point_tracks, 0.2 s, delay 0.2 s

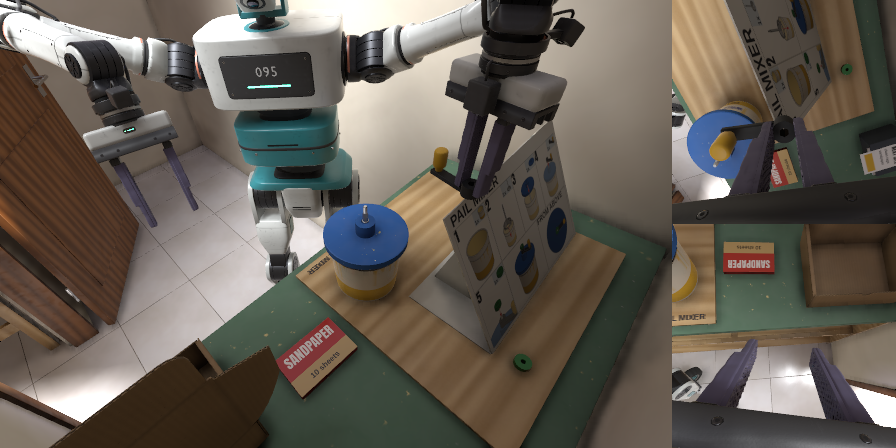R -301 -23 622, 29 88 37, -84 42 -34, 64. L 207 -63 511, 3 74 67, 54 55 -63, 24. Camera 657, -7 -71 -70
0: (139.0, 147.7, 0.578)
1: (194.1, 201.5, 0.636)
2: (148.2, 220.0, 0.607)
10: (494.3, 104.4, 0.430)
11: (483.5, 188.8, 0.497)
12: (460.2, 174.9, 0.525)

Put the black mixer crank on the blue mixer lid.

0: (139.1, 147.6, 0.578)
1: (194.2, 201.5, 0.636)
2: (148.3, 219.9, 0.608)
10: (418.1, 108.1, 0.477)
11: (413.2, 180.8, 0.552)
12: (403.1, 176.2, 0.563)
